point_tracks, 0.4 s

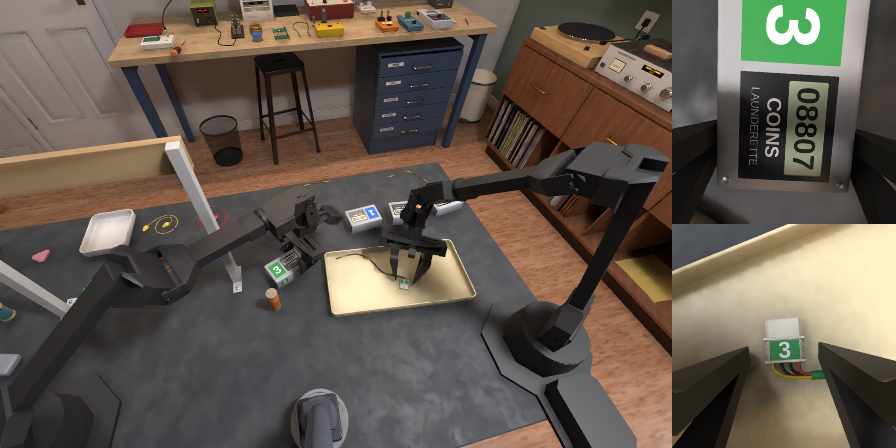R 169 129 739, -11 93 35, -98 -17 15, 40. L -100 95 764, -16 73 66, -62 -59 51, 60. Camera 664, 0 -65 -76
0: (414.2, 230.6, 0.697)
1: (416.9, 278.6, 0.734)
2: (392.2, 273.9, 0.743)
10: (299.0, 226.3, 0.685)
11: (286.4, 250.7, 0.784)
12: (304.2, 271.7, 0.744)

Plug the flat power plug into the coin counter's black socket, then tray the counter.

0: (414.3, 230.9, 0.697)
1: (411.9, 278.0, 0.736)
2: (396.8, 275.0, 0.741)
10: (299.0, 226.4, 0.684)
11: (287.5, 252.0, 0.782)
12: (303.1, 270.4, 0.746)
